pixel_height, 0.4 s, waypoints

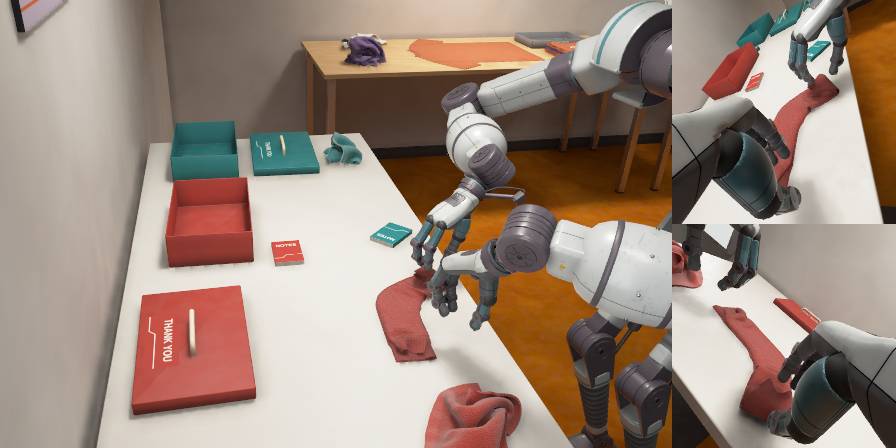R 242 733 1211, -21 97 -15, -79 -26 -55, 41, tips 21 28 153, 30 89 154, 5 89 155. L 252 692 956, -1 100 1, 63 1 -78, 41, tips 22 -27 153, 29 -89 155, 6 -89 154. Base. Camera 789, 1 47 88, 100 -2 0

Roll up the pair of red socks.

R437263045498500504498t500501500i500499500m500498500 L462312097500500500499t500500500i500500500m500500500 B500500500
